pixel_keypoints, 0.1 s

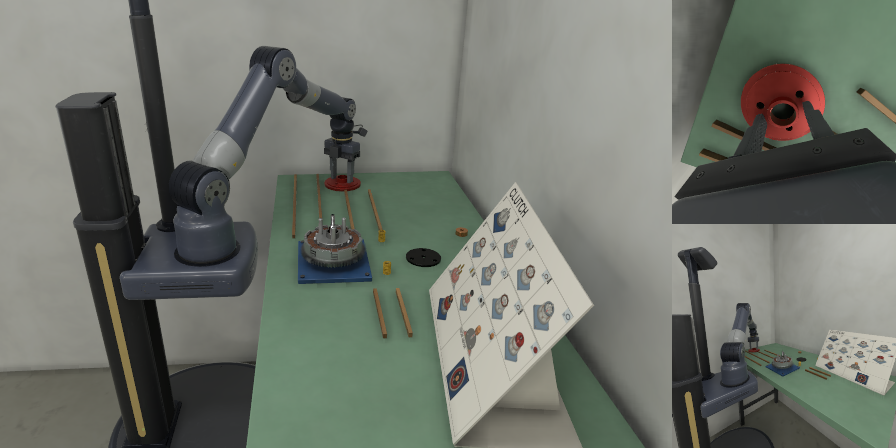R 20 -154 1731, 0 90 43, 81 25 -54, 54. Base. Camera 653, 0 -90 -44

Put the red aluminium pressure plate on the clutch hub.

R505375500500426495510431504 B500500500
